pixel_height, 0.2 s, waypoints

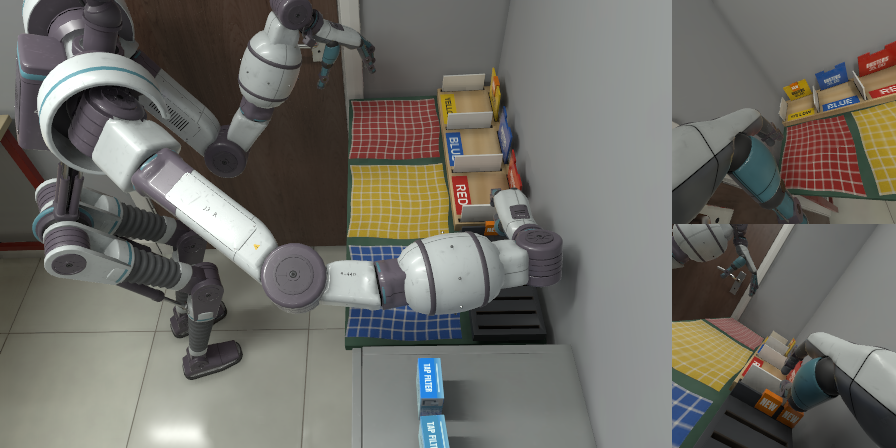R 288 1015 795, 2 89 45, 3 -45 89, 0, tips 24 66 146, 29 103 155, 7 50 80. L -46 923 1240, 0 100 0, -91 0 -41, 119, tips 21 14 152, 30 -130 154, 6 -130 154. Base. Camera 1125, -6 78 62, 100 8 0

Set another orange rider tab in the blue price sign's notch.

R499225093499500501500t499500500i500500500m500500501 L345074202
